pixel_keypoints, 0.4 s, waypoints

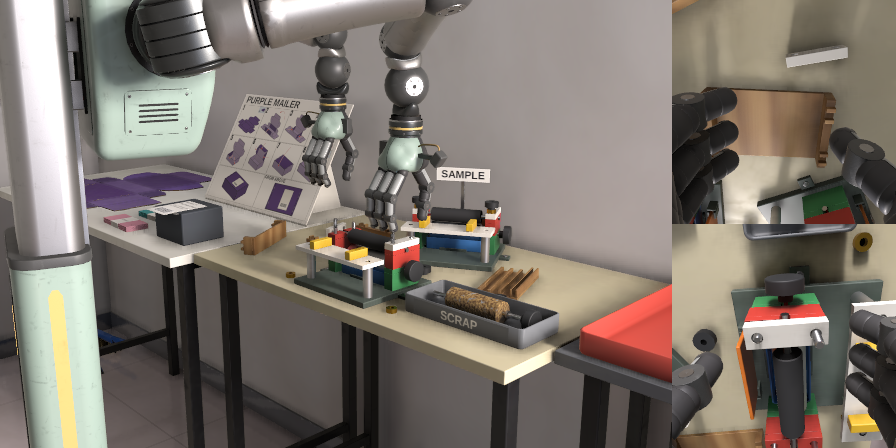R 121 -14 1433, 0 97 25, -74 16 -65, 83, tips 0 -50 145, 23 49 147, 0 50 147, -23 49 147. L -6 -107 1784, 1 97 25, 74 -17 65, 59, tips 0 39 145, 23 -38 147, 0 -38 147, -23 -38 147. Base. Camera 485, -1 -97 -25

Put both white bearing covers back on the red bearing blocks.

R568389500586481501545495499t500500500i500500501m500499500r500500501 L497405515508480520483488502t500512500i500489500m500489500r500489500 B500500500
